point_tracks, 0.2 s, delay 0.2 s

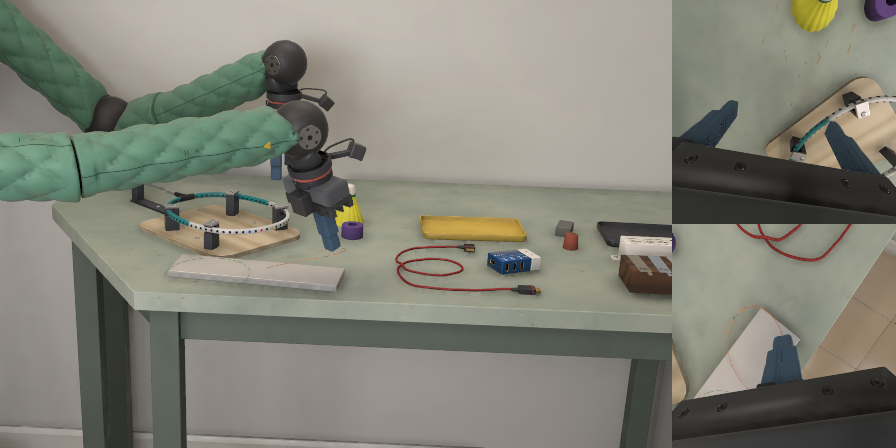R -8 29 1563, 23 83 50, 66 25 -71, 0. L -107 -116 1930, -3 95 31, -17 30 -94, 110. Camera 1388, 3 -95 -31
0: (312.5, 177.8, 1.503)
1: (326.2, 239.1, 1.570)
2: (334.3, 242.3, 1.556)
10: (283.1, 106.5, 1.893)
11: (274.8, 173.4, 1.869)
12: (289.1, 157.8, 1.991)

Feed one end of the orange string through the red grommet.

0: (301.4, 166.3, 1.572)
1: (324.4, 230.0, 1.618)
2: (324.2, 234.5, 1.595)
10: (283.2, 106.8, 1.894)
11: (275.0, 173.7, 1.870)
12: (289.3, 158.0, 1.992)
